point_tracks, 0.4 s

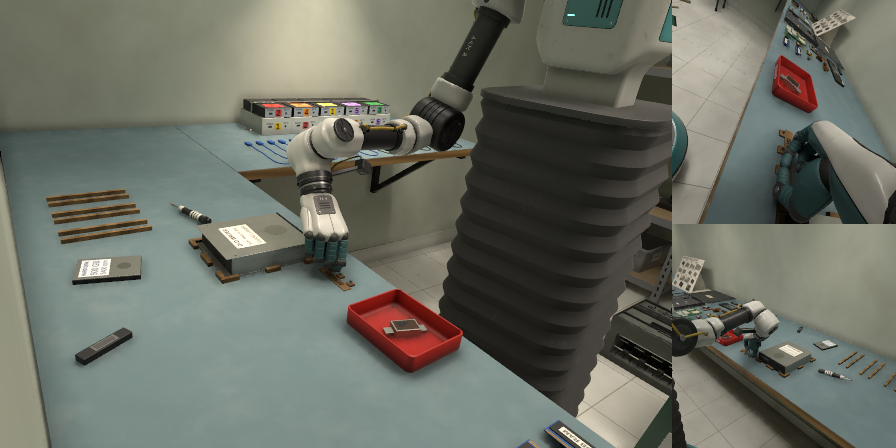R -12 83 876, -7 93 36, 34 36 -87, 0, tips 18 39 106, 20 53 108, 6 44 68, -9 40 60, -20 38 54. Base. Camera 1226, 9 -91 -40
0: (333.0, 206.5, 0.833)
1: (326.7, 266.1, 0.885)
2: (330.3, 271.0, 0.867)
3: (0.018, 0.039, 0.106)
4: (0.020, 0.053, 0.108)
5: (0.006, 0.044, 0.068)
6: (-0.009, 0.040, 0.060)
7: (-0.020, 0.038, 0.054)
base: (0.000, 0.000, 0.000)

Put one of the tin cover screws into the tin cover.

0: (332.7, 205.7, 0.832)
1: (326.4, 265.5, 0.883)
2: (330.0, 270.3, 0.866)
3: (0.019, 0.041, 0.105)
4: (0.019, 0.051, 0.106)
5: (0.006, 0.044, 0.069)
6: (-0.010, 0.040, 0.061)
7: (-0.019, 0.039, 0.054)
